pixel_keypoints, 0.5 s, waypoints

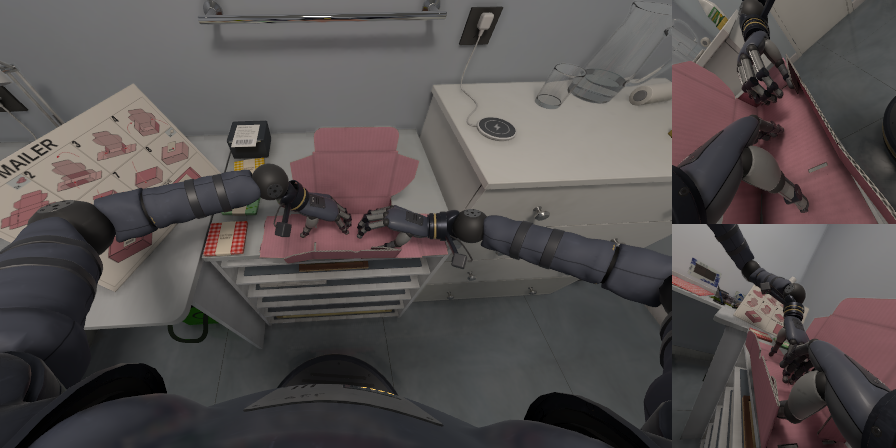R 88 42 619, -62 46 63, -74 -60 -30, 50, tips 15 15 124, 21 80 125, 4 80 125, -12 80 122, -27 83 110. L -29 20 669, -1 54 84, -99 11 -8, 96, tips 16 12 123, 21 -104 125, 4 -106 125, -12 -107 121, -28 -103 103. Base. Camera 1356, 0 -57 -82

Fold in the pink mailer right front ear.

R573489503545536504523509501t500499500i500500500r500500500l500500500 L487474518466517510507510517t500500500i500498499m498505502r500500500l500499499 B500500500
